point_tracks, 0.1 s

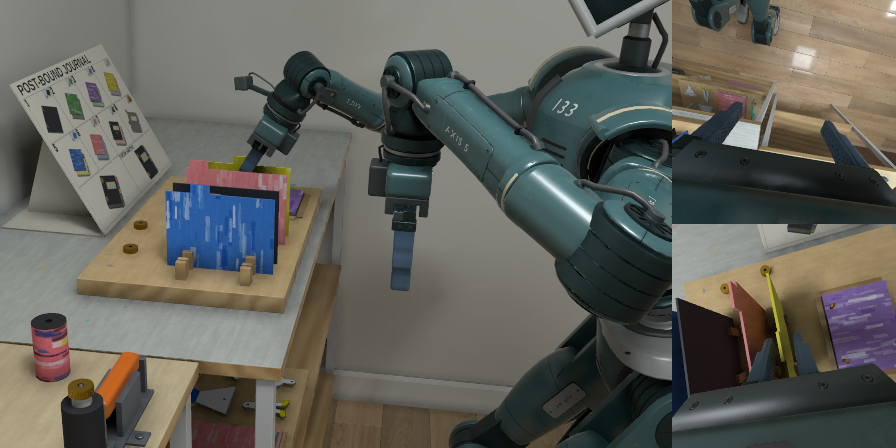R -160 -84 1405, -54 76 36, 10 -37 93, 26. L 78 38 953, -4 92 39, -12 38 -92, 110. Base. Camera 586, 5 -93 -37
0: (277.9, 117.7, 1.362)
1: (238.8, 178.2, 1.384)
2: (244.4, 169.8, 1.427)
10: (410.3, 157.5, 0.907)
11: (399.3, 280.4, 0.894)
12: (404.5, 233.7, 1.013)
base: (0.000, 0.000, 0.000)

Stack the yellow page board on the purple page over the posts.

0: (277.9, 117.7, 1.363)
1: (240.4, 175.8, 1.396)
2: (242.8, 172.1, 1.415)
